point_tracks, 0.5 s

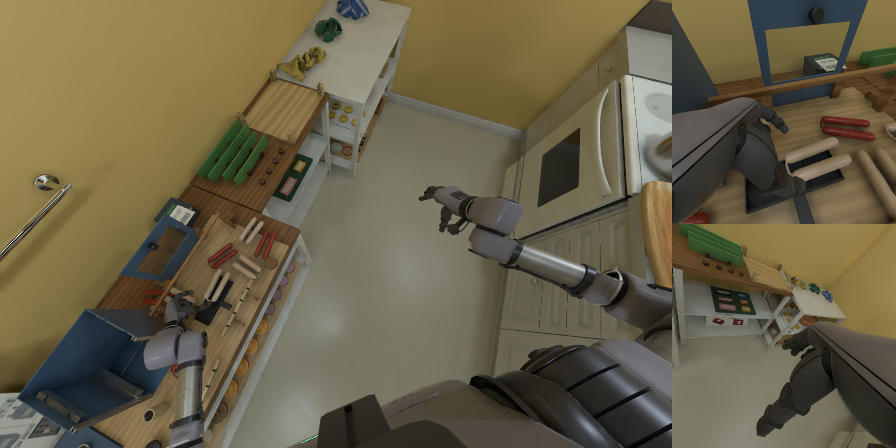R 306 -36 706, 0 36 93, -33 -88 34, 96, tips 15 -12 123, 26 105 124, 5 106 125, -16 106 122, -40 102 103. L -488 267 793, 27 -10 96, 93 29 -24, 47, tips 15 -4 124, 24 -88 126, 5 -43 75, -11 -40 66, -27 -38 60. Base. Camera 935, 0 -36 -93
0: (450.4, 193.0, 0.594)
1: (441.2, 227.9, 0.686)
2: (423.5, 196.1, 0.725)
3: (0.015, -0.012, 0.123)
4: (0.026, 0.105, 0.124)
5: (0.005, 0.106, 0.125)
6: (-0.016, 0.106, 0.122)
7: (-0.040, 0.102, 0.103)
10: (163.1, 315.0, 0.678)
11: (204.7, 301.8, 0.785)
12: (190.0, 294.9, 0.801)
13: (0.015, -0.004, 0.124)
14: (0.024, -0.088, 0.126)
15: (0.005, -0.043, 0.075)
16: (-0.011, -0.040, 0.066)
17: (-0.027, -0.038, 0.060)
base: (0.000, 0.000, 0.000)

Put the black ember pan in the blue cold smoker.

0: (450.4, 193.0, 0.594)
1: (441.3, 227.9, 0.686)
2: (423.5, 196.1, 0.725)
10: (176.6, 310.1, 0.723)
11: (213.8, 298.5, 0.831)
12: (199.8, 292.1, 0.845)
14: (0.024, -0.086, 0.126)
15: (0.005, -0.043, 0.074)
